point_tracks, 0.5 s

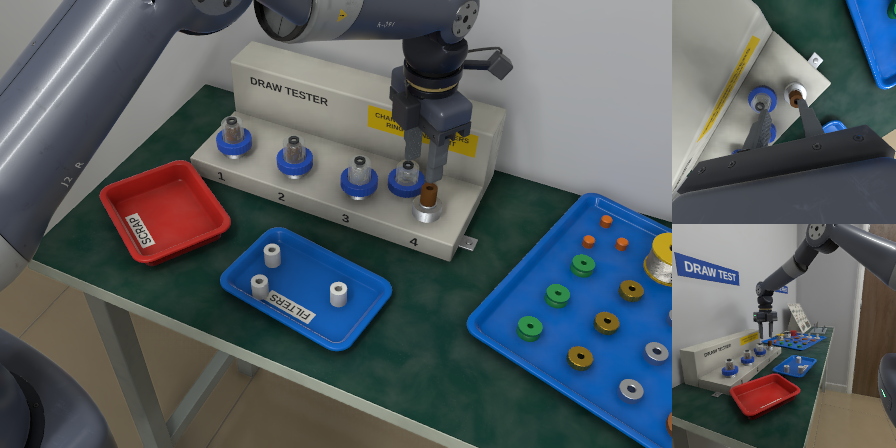R 115 -82 941, 1 70 71, 48 63 -62, 41. Base. Camera 722, 0 -70 -71
0: (430.4, 84.2, 0.855)
1: (410.1, 147.7, 0.960)
2: (435.5, 174.1, 0.922)
base: (0.000, 0.000, 0.000)

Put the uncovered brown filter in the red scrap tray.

0: (436.6, 115.3, 0.865)
1: (416.3, 174.9, 0.969)
2: (440.6, 202.4, 0.931)
